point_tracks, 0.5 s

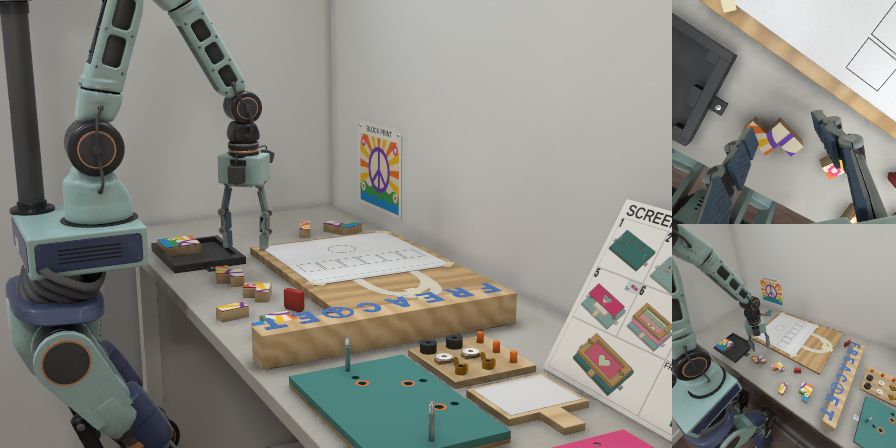R -191 32 1947, 0 97 24, 96 7 -28, 69. Base. Camera 586, -1 -97 -24
0: (243.4, 182.3, 1.918)
1: (225.3, 236.4, 1.960)
2: (264.5, 239.5, 1.934)
base: (0.000, 0.000, 0.000)

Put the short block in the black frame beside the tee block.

0: (249.8, 193.0, 1.812)
1: (246.1, 246.2, 1.882)
2: (256.7, 257.5, 1.800)
